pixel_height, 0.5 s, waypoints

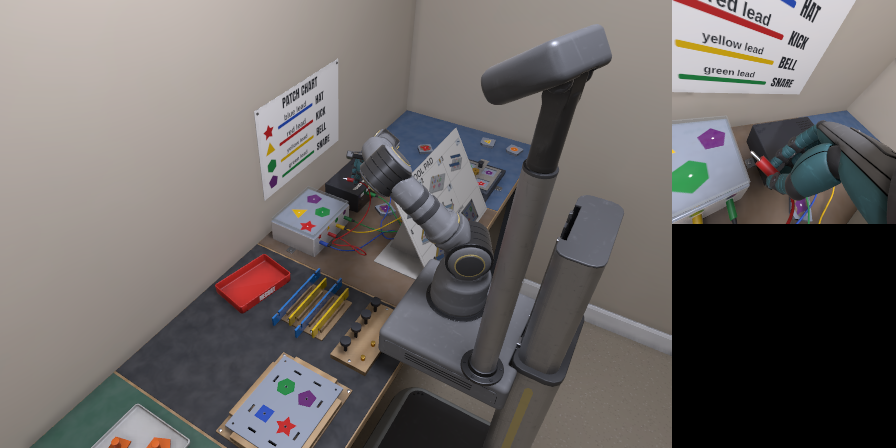R 54 910 1297, -30 95 -5, -2 4 100, 4, tips 12 29 105, 19 47 106, 3 44 105. Base. Camera 1093, 0 64 77, 100 1 0

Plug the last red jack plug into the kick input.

R379191106470521473496t503525489i499489495m501491495 B500500500
